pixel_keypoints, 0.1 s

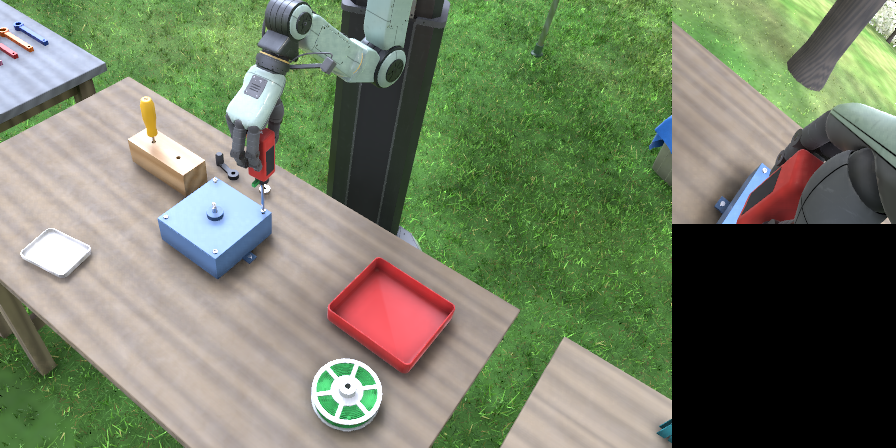R -148 -138 1167, -6 69 72, -52 59 -61, 35, tips 19 28 148, 31 82 150, 9 83 149, -14 52 68. Camera 1021, 7 -67 -74

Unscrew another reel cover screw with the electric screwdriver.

R422313493431381490418398498t505543484i497478493m498479492r500500500
